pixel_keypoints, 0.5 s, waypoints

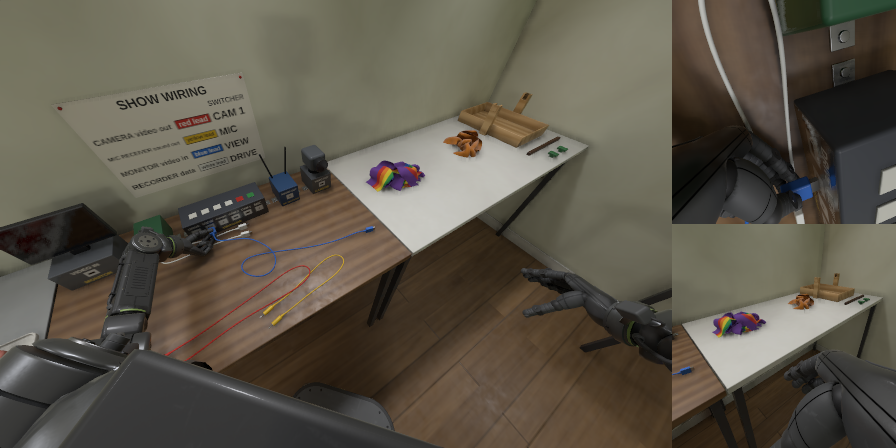R 389 136 452, -58 27 76, 49 -64 60, 81, tips 13 -10 103, 18 89 104, 3 90 105, -11 90 102, -24 88 86. L -425 32 765, 51 -58 64, 2 -73 -68, 4, tips 12 -29 104, 20 -46 106, 5 -46 105, -8 -34 49, -15 -29 50. Base. Camera 638, 0 -65 -76

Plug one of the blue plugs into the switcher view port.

R782594500t500500500i500500500 L342546503374509508376513499t507460474i495523487m498520487r500501500l500499500 B500500499
